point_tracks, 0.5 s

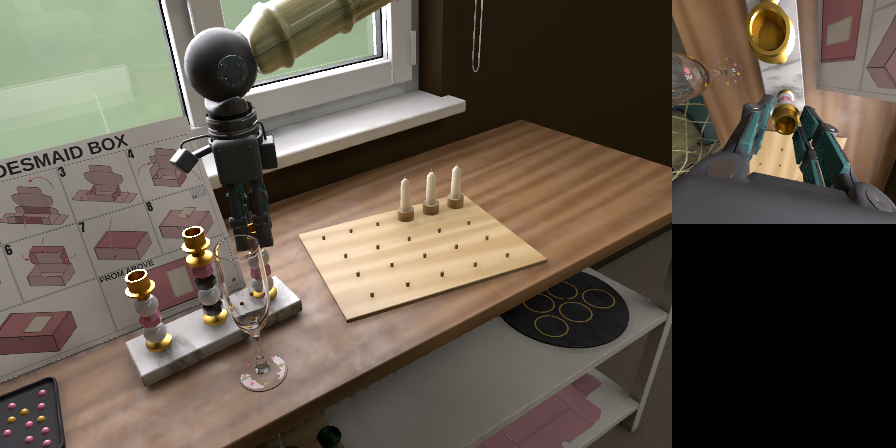R -119 6 743, 9 86 51, -15 -49 86, 37. Camera 1286, -8 -86 -51
0: (237.0, 149.6, 0.682)
1: (252.5, 237.4, 0.718)
2: (251.9, 217.4, 0.767)

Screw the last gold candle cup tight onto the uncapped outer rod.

0: (236.9, 149.2, 0.681)
1: (252.2, 232.2, 0.729)
2: (252.1, 221.6, 0.756)
